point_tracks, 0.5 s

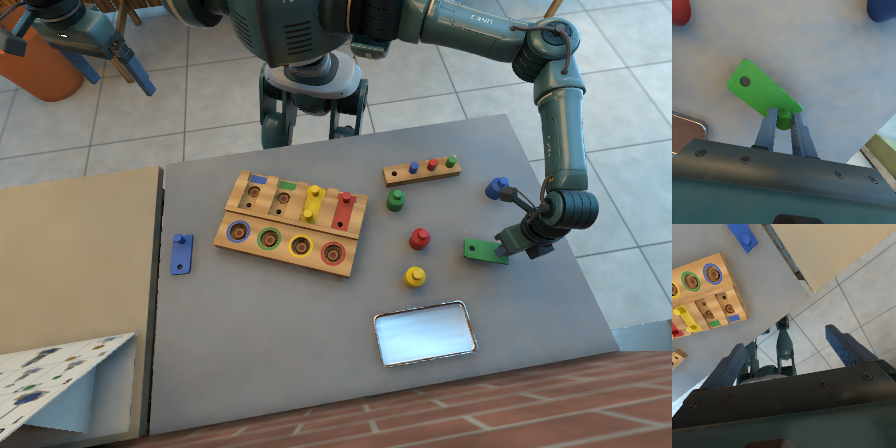R -401 -264 571, 3 39 92, -96 -25 13, 110. L 384 58 695, 2 39 92, 95 -31 11, 20. Base. Camera 728, -3 -39 -92
0: (64.3, 15.1, 0.461)
1: (149.3, 87.0, 0.563)
2: (88.6, 73.9, 0.580)
10: (536.1, 228.8, 0.584)
11: (513.1, 245.9, 0.697)
12: (497.2, 251.6, 0.693)
base: (0.000, 0.000, 0.000)

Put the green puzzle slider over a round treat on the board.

0: (64.2, 14.9, 0.461)
1: (149.2, 86.9, 0.563)
2: (88.5, 73.8, 0.580)
10: (512.7, 195.3, 0.541)
11: (489.4, 218.7, 0.654)
12: (478.3, 225.6, 0.649)
